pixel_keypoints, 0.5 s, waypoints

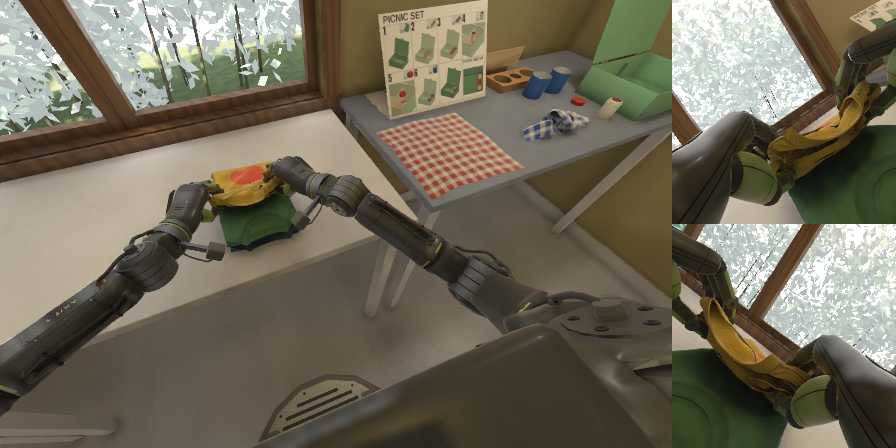R -151 -90 658, -54 20 82, -58 -80 -19, 6, tips 17 41 122, 21 63 125, 4 62 125, -12 58 122, -27 59 109. L -270 -49 619, 10 -6 99, 2 100 6, 6, tips 16 -41 122, 21 -63 125, 4 -60 125, -12 -57 122, -28 -59 109. Base. Head -20 52. Camera 545, 0 -61 -79

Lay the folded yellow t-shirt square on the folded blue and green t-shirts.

R462436503443462502439453503t500510496i499492498m500496498r500499499l500500500 L354487505386488504387476504t500492496i500508497m500504499r500500500l500499500 B500500500
